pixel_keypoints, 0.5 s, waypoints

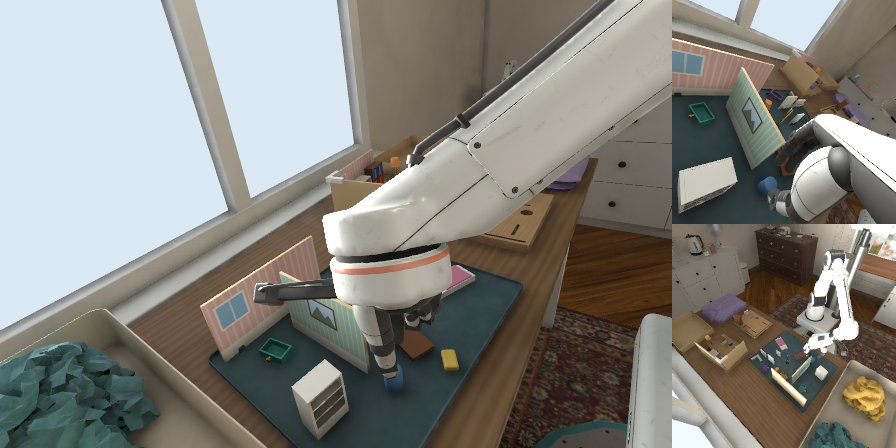R 75 177 499, 15 87 46, 14 -49 86, 38, tips 21 37 177, 33 96 178, 9 96 178, -14 57 94, -30 55 84. Base. Camera 486, -14 -87 -47

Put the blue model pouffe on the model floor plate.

R546621538553737542553691531t500500500r500500500l501500500 B500500500
